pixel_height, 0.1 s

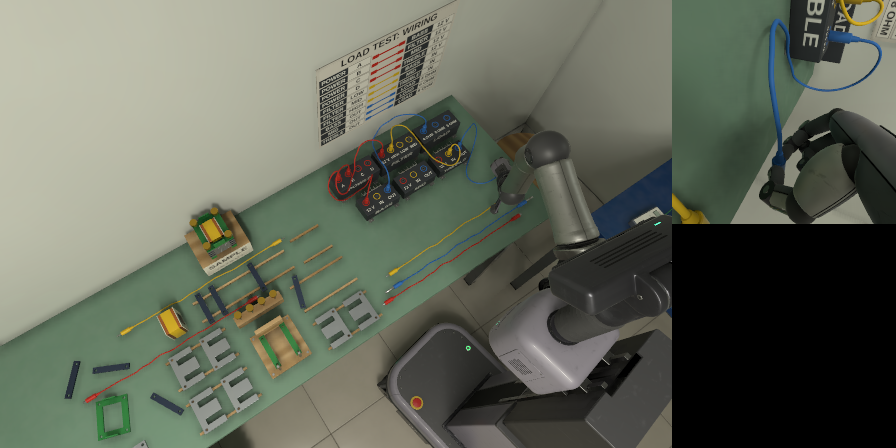R 554 1297 748, 61 70 38, -51 -2 86, 1, tips 15 28 90, 16 48 92, 5 37 55, -8 34 49. Base. Camera 1329, 1 92 40, 100 -1 0

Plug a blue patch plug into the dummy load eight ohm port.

R505166045500500500499t500503499i501496498m500501498r500501499
